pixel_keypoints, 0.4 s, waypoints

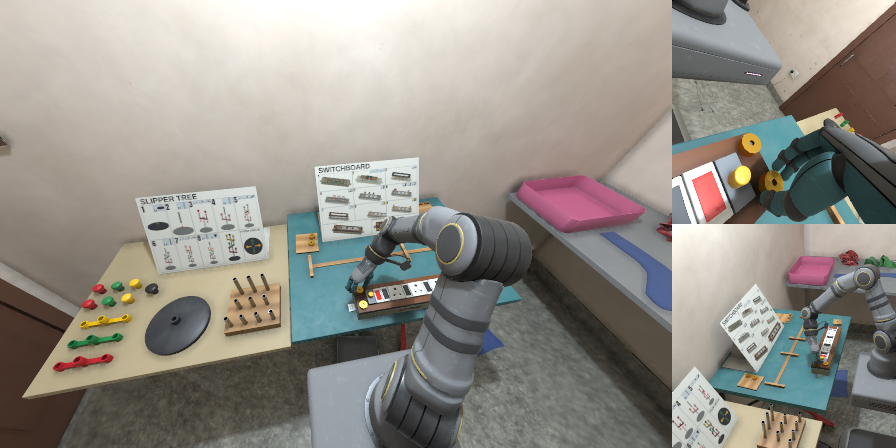R 73 199 694, 0 72 69, -86 35 -37, 22, tips 14 22 105, 20 57 105, 6 57 106. Base. Head -10 44. Camera 695, 0 -72 -69

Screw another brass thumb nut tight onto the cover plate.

R526560501523588507523602495t499503500i500497500m500497500 B500500500
